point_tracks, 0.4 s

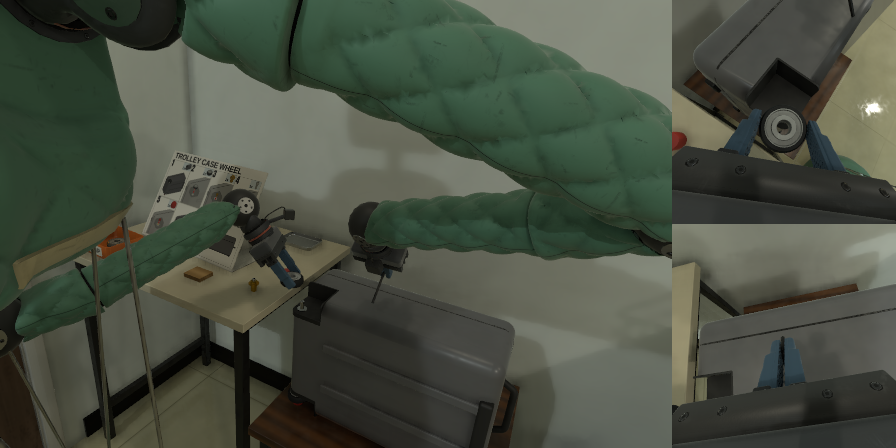R 117 112 970, 24 53 81, 89 22 -40, 4. L -106 129 1011, 55 80 24, -10 34 -93, 57. Base. Camera 559, 7 -93 -35
0: (377.0, 245.7, 0.873)
1: (380.0, 269.4, 0.975)
2: (389.8, 272.1, 0.966)
10: (262.1, 236.9, 0.983)
11: (288.1, 283.4, 0.975)
12: (294.2, 268.9, 1.047)
base: (0.000, 0.000, 0.000)

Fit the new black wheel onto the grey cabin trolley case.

0: (376.9, 245.7, 0.873)
1: (380.7, 269.6, 0.974)
2: (388.9, 271.9, 0.966)
10: (273.3, 250.6, 0.987)
11: (299.1, 296.5, 0.981)
12: (304.9, 283.0, 1.044)
